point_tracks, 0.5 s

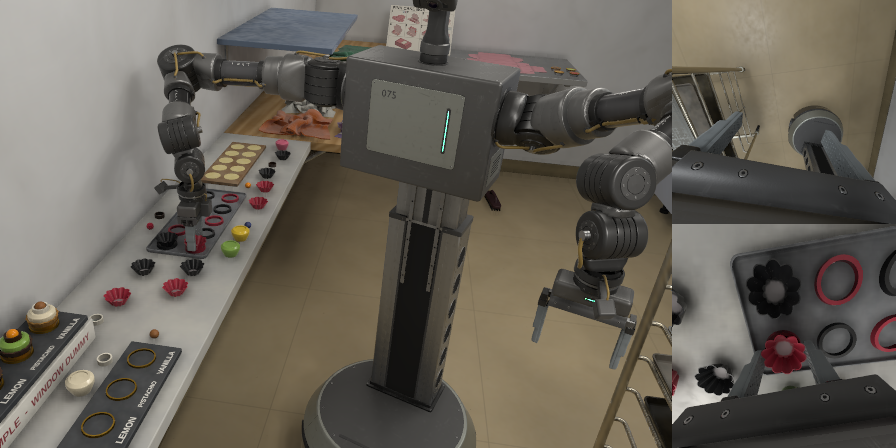R -362 40 1502, -5 88 47, 6 -47 88, 55. L 386 198 946, -6 88 47, -88 -27 39, 110. Base. Camera 1644, 6 -88 -47
0: (191.1, 196.7, 1.445)
1: (190.1, 246.1, 1.469)
2: (197.9, 231.7, 1.535)
10: (593.7, 283.7, 0.890)
11: (533.2, 331.7, 0.972)
12: (616.9, 359.9, 0.921)
base: (0.000, 0.000, 0.000)

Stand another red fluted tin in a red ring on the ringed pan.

0: (190.9, 197.0, 1.445)
1: (189.0, 248.0, 1.462)
2: (198.4, 230.8, 1.541)
10: (593.6, 284.0, 0.890)
11: (533.2, 331.9, 0.972)
12: (616.9, 360.1, 0.921)
